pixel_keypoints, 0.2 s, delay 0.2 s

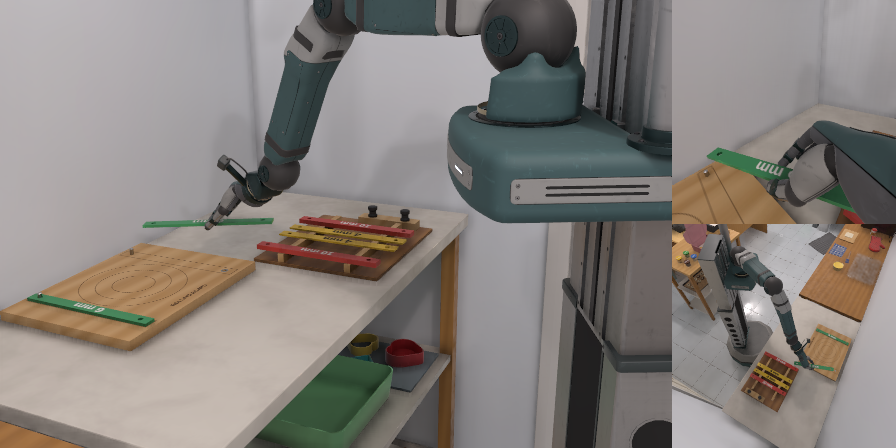R -253 -6 1596, -68 68 26, 3 -33 94, 9, tips 15 30 124, 15 65 125, 7 44 63. Base. Camera 587, -2 -95 -32

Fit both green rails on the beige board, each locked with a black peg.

R392453508354517508355512503t501508498i501492498m500500500 B500500500
